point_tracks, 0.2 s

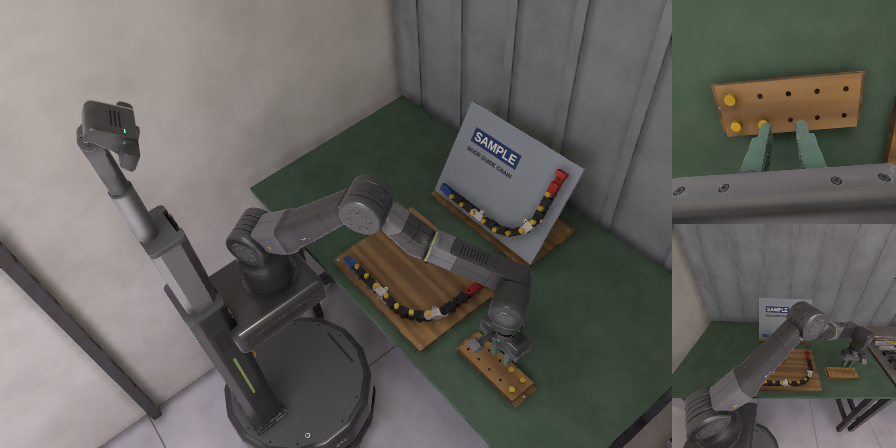R 397 313 1406, 15 63 76, -58 -57 58, 26. Base. Camera 1393, -15 -64 -76
0: (504.9, 329.3, 1.314)
1: (508.4, 360.7, 1.392)
2: (494.1, 347.5, 1.419)
base: (0.000, 0.000, 0.000)

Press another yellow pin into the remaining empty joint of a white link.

0: (514.3, 337.9, 1.311)
1: (517.6, 369.2, 1.389)
2: (503.1, 355.8, 1.415)
